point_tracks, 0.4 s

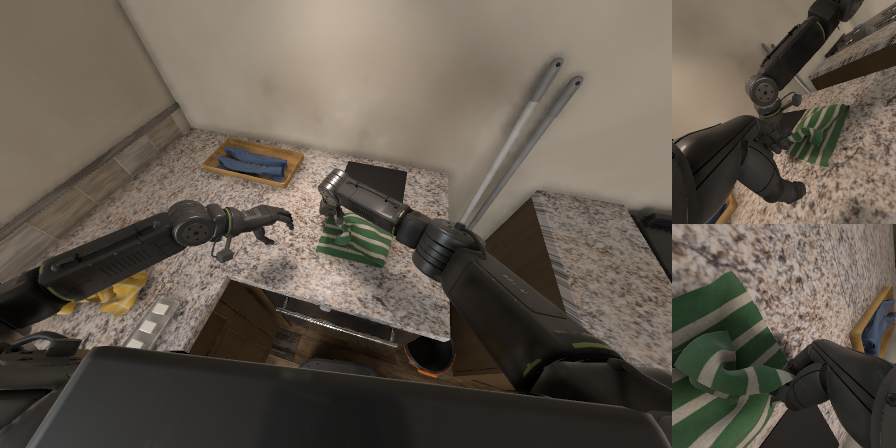R 11 -30 754, 54 27 80, -84 5 55, 0, tips 16 33 103, 19 44 106, 7 43 106, -10 39 102, -23 40 92. L -142 25 573, 29 47 83, -75 65 -11, 47, tips 13 -9 104, 18 -69 105, 3 -70 105, -11 -70 102, -23 -72 92. Base. Head 6 54. Camera 1543, 0 -58 -81
0: (316.7, 202.0, 0.658)
1: (340.7, 214.0, 0.748)
2: (335.7, 214.4, 0.759)
3: (0.016, 0.033, 0.103)
4: (0.019, 0.044, 0.106)
5: (0.007, 0.043, 0.106)
6: (-0.010, 0.039, 0.102)
7: (-0.023, 0.040, 0.092)
10: (251.3, 208.0, 0.473)
11: (269.2, 241.4, 0.569)
12: (289.7, 224.1, 0.576)
13: (0.013, -0.009, 0.104)
14: (0.018, -0.069, 0.105)
15: (0.003, -0.070, 0.105)
16: (-0.011, -0.070, 0.102)
17: (-0.023, -0.072, 0.092)
base: (0.000, 0.000, 0.000)
head: (0.100, 0.948)

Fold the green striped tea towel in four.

0: (312.2, 204.0, 0.672)
1: (339.5, 214.7, 0.754)
2: (334.9, 215.6, 0.766)
3: (0.018, 0.064, 0.085)
4: (0.015, 0.021, 0.095)
5: (0.004, 0.033, 0.100)
6: (-0.010, 0.038, 0.102)
10: (251.4, 208.0, 0.472)
11: (269.2, 241.4, 0.569)
12: (289.7, 224.1, 0.576)
15: (0.003, -0.069, 0.105)
16: (-0.011, -0.069, 0.102)
17: (-0.023, -0.071, 0.092)
